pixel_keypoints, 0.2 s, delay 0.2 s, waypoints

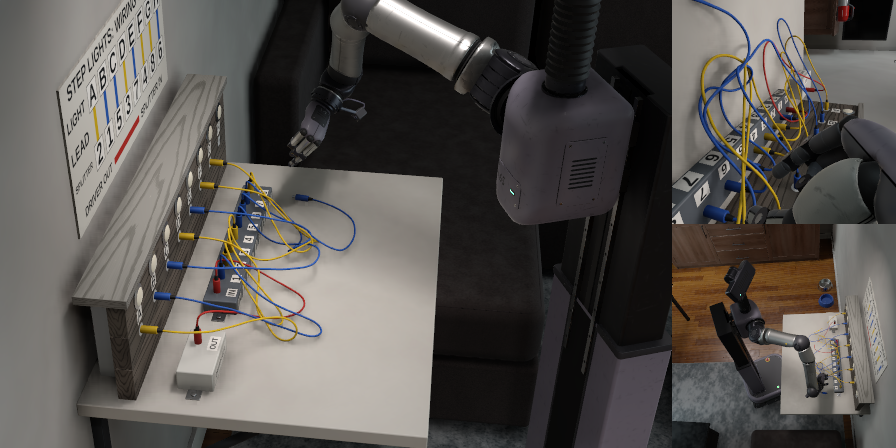R -84 -134 2106, -63 65 41, -1 52 -85, 16, tips 12 19 104, 13 59 106, 5 37 62, -9 34 55. Base. Camera 1213, 2 -82 -57

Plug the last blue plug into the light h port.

R508379535471430535470445534t500500500i500500500m500500500r500500500 B501500500
